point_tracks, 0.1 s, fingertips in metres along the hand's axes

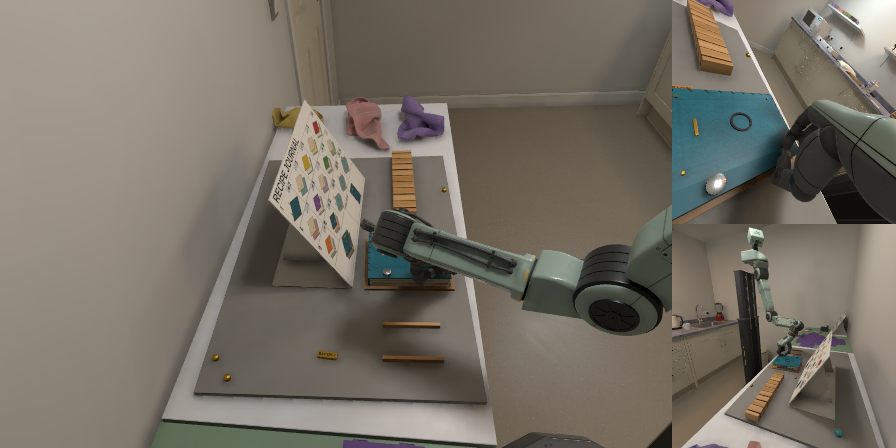R 217 115 999, 11 72 68, 81 -47 36, 2, tips 22 40 128, 24 71 131, 8 53 77, -14 51 68. Base. Camera 817, -8 -74 -67
0: (433.8, 236.8, 0.917)
1: (428.0, 276.8, 0.995)
2: (435.3, 271.7, 1.003)
3 thumb: (0.022, 0.040, 0.128)
4 index: (0.024, 0.071, 0.131)
5 middle: (0.008, 0.053, 0.077)
6 ring: (-0.014, 0.051, 0.068)
base: (0.000, 0.000, 0.000)

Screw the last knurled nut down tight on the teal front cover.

0: (434.5, 237.6, 0.916)
1: (428.5, 277.7, 0.994)
2: (436.0, 272.4, 1.003)
3 thumb: (0.021, 0.040, 0.128)
4 index: (0.024, 0.072, 0.131)
5 middle: (0.008, 0.052, 0.078)
6 ring: (-0.013, 0.051, 0.069)
